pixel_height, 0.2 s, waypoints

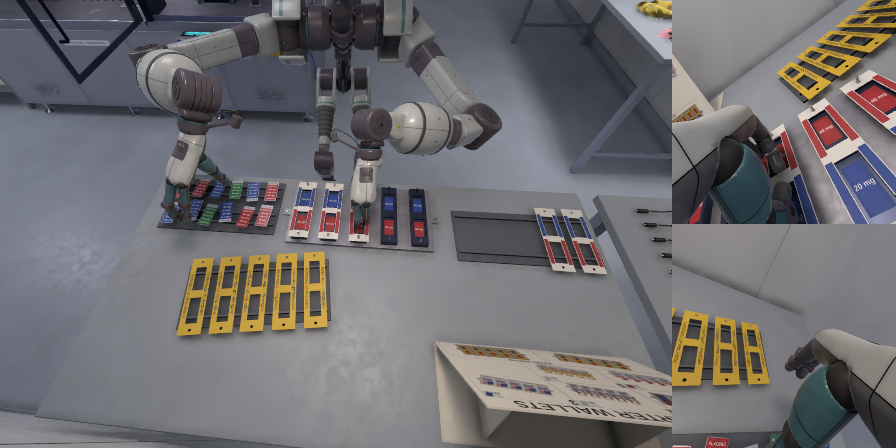R -352 601 502, 0 100 0, -51 0 -86, 119, tips 21 -14 152, 30 130 154, 6 130 155. L 51 733 545, 2 100 -1, 6 1 100, 4, tips 24 -39 132, 27 -74 136, 9 -54 87. Base. Camera 761, -2 82 57, 100 3 0

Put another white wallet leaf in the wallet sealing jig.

R203197160t500500500i500500500m500500500 L360212026500500500510t501508502i499491500m500500502
